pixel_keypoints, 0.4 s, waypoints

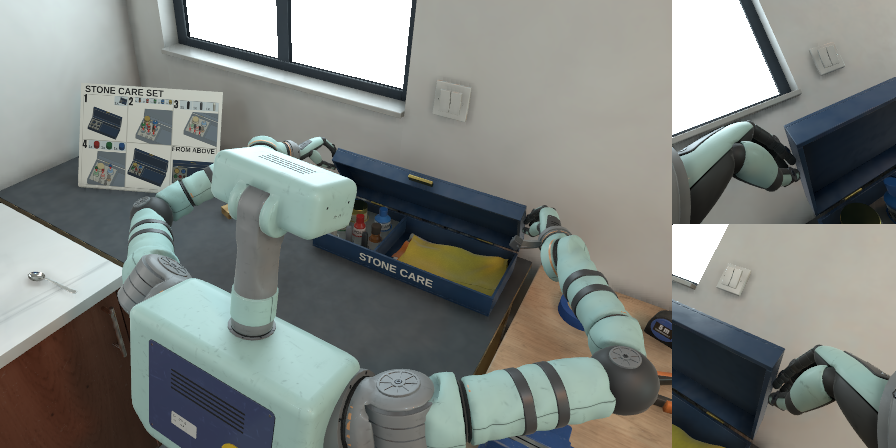R 418 4 1167, -18 18 97, 44 -86 24, 5, tips 12 31 105, 17 47 105, 4 48 105. L -4 -157 1372, 67 50 56, -44 86 -24, 5, tips 13 -30 105, 18 -47 105, 4 -48 105. Base. Camera 849, 3 -82 -57

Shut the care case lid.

R715501493680528491685510494t500500500i501502501m500500500 L460378495489429492495414495t501500499i500496501m500500500 B500500500
